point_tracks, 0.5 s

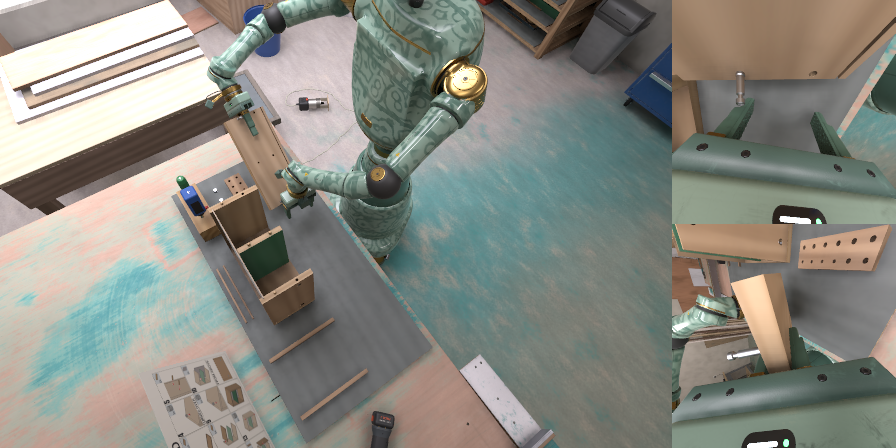R -279 -306 1223, 41 86 30, -61 1 80, 16. L -129 -53 1297, -4 46 89, 83 -48 29, 80. Base. Camera 1183, 4 -45 -89
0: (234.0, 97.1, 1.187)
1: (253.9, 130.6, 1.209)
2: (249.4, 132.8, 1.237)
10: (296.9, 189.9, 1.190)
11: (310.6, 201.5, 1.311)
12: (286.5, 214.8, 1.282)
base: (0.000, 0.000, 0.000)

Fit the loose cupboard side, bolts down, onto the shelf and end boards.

0: (229.4, 93.0, 1.102)
1: (249.1, 129.7, 1.156)
2: (243.7, 131.2, 1.163)
10: (301.3, 187.0, 1.152)
11: (312.6, 199.0, 1.276)
12: (288.5, 212.9, 1.241)
